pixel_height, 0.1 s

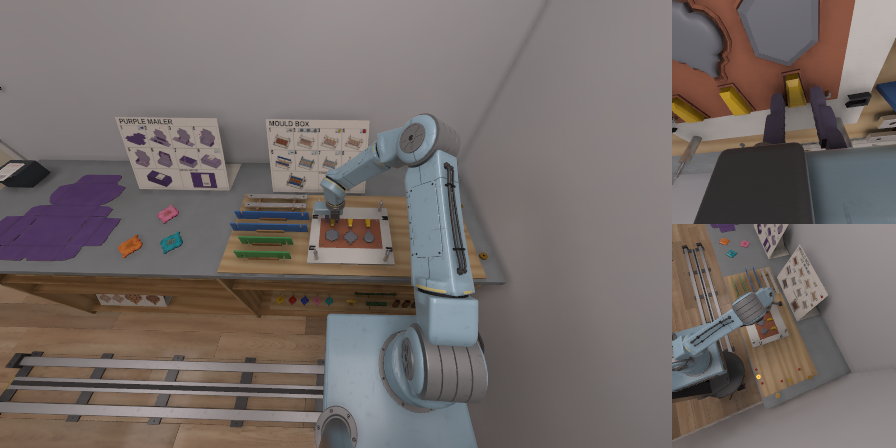R -2 697 534, 0 100 1, -100 0 3, 26. Base. Head 1 54. Camera 742, 0 80 59, 100 0 0

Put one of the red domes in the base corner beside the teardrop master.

R339218068500511500500 B500500500
